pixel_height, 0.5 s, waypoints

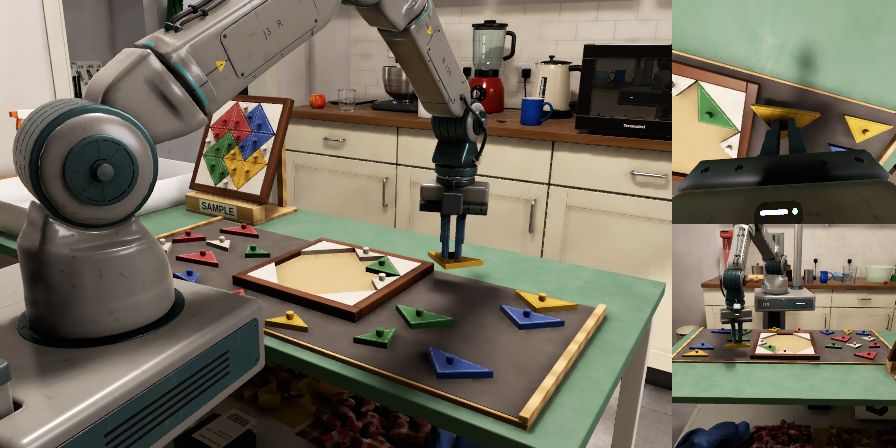R 199 349 982, 0 100 0, 96 0 -27, 10. Base. Camera 423, 0 29 96, 100 0 0

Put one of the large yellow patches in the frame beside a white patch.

R351229084500440500490 B500500500
